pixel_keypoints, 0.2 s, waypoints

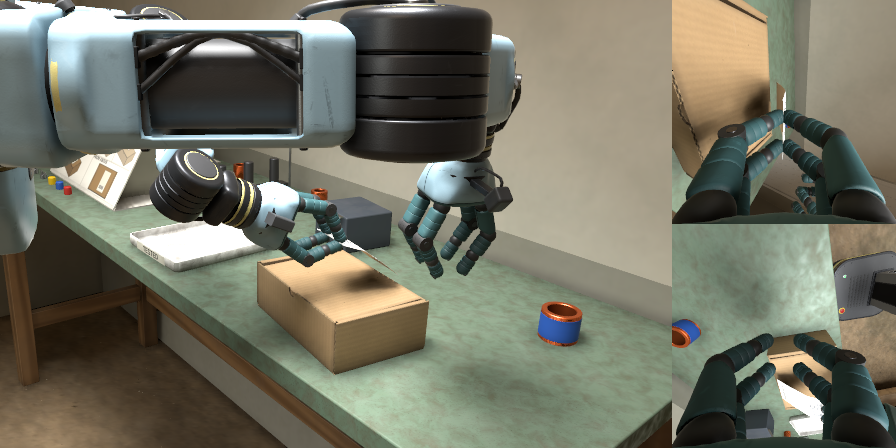R 128 41 773, -10 89 44, -93 8 -37, 20, tips 19 -18 131, 19 18 131, -19 18 131, -19 -18 131. L -9 16 884, 75 28 60, 40 -91 -7, 0, tips 18 5 130, 19 -6 131, -19 -7 129, -19 4 129. Base. Camera 454, 4 -95 -32

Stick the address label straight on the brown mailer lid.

R589417604583543590567546595t500509500i500493500m500491500r500509500 L420497506495524506489544506t500487494i500522487m500518490r500485492 B500500500
